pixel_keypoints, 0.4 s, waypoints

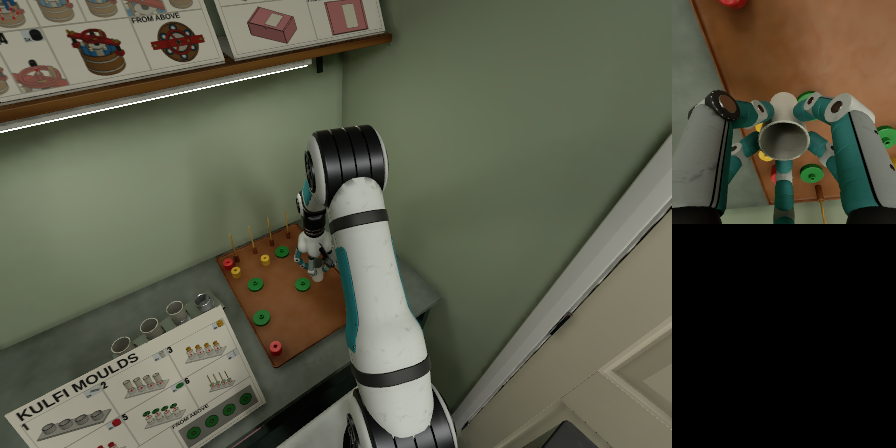R -61 128 1014, 0 73 69, -87 -33 35, 40, tips 0 -29 146, 27 -9 146, 16 23 146, -16 23 146, -27 -9 146. Base. Camera 912, 0 -73 -69

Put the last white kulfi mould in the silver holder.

R445519471456563475444556469t500503499i495500498m497496498r503496498l505502498 B500500500
